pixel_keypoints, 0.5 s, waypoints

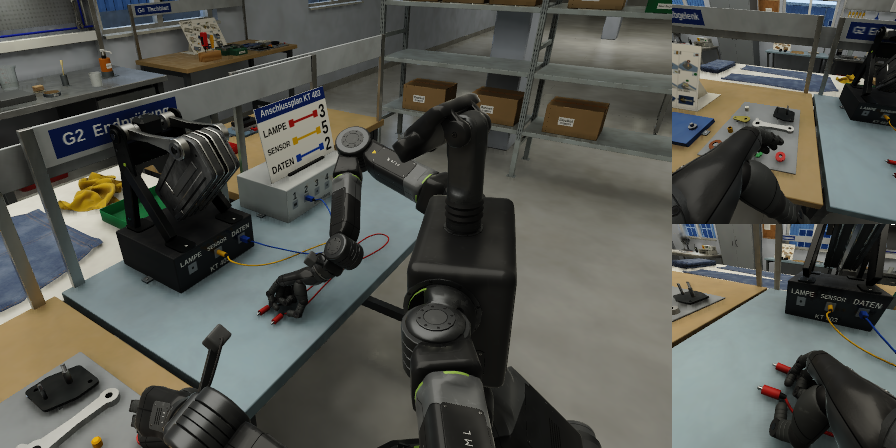R -130 221 1122, -28 96 6, -83 -28 49, 13, tips 17 27 106, 17 67 108, 6 43 74, -10 40 66, -21 39 59. L -223 272 704, 9 34 94, 99 6 -12, 96, tips 15 12 123, 21 -106 124, 4 -106 125, -13 -107 122, -28 -104 102. Base. Camera 757, 0 -87 -50

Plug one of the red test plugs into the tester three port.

R453574492445647495437641492t500505500i500495500m500500500r500500500l501500498 L318766500390770500318757500t500500500i500500500m500500500 B500500500
